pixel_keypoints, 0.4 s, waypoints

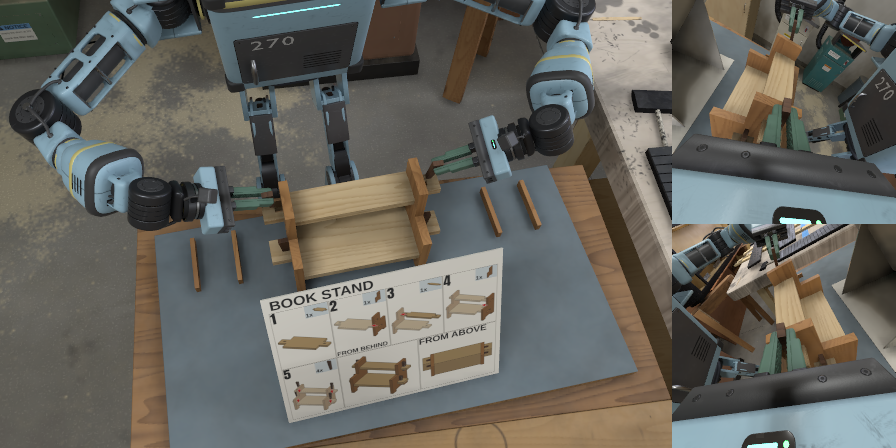R -131 -49 1122, 88 -7 48, 20 95 -23, 9. L 197 -111 1156, -91 27 31, -20 -95 24, 9. Base. Camera 1227, 0 -47 -88

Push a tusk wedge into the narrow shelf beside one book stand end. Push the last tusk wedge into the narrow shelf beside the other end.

R368465505430453503432468505 L661385502598406501601421503
